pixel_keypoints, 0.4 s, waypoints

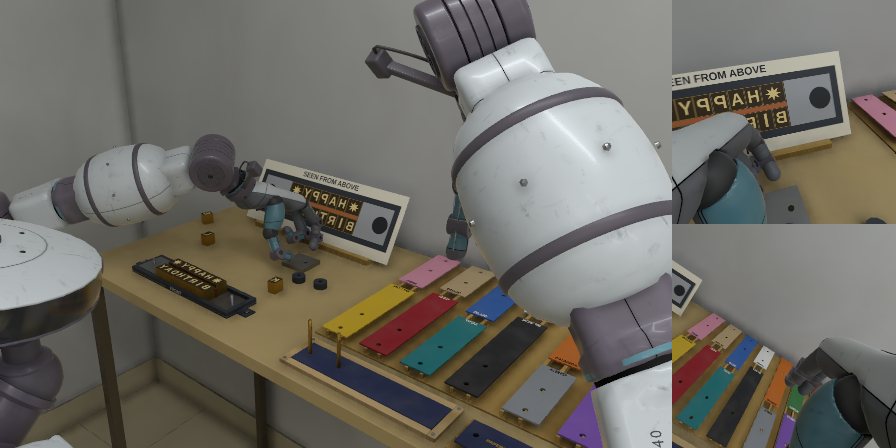R 174 1 725, -1 92 38, 64 -29 71, 119, tips 21 -14 152, 30 130 154, 6 130 155. L -68 59 1266, 33 94 9, -61 28 -74, 33, tips 24 -22 137, 23 -95 140, 8 -54 93. Base. Camera 562, 1 -92 -38

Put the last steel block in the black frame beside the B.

R662344500 L445472505455564504474550507t500500500i500499501m500500500 B500500500
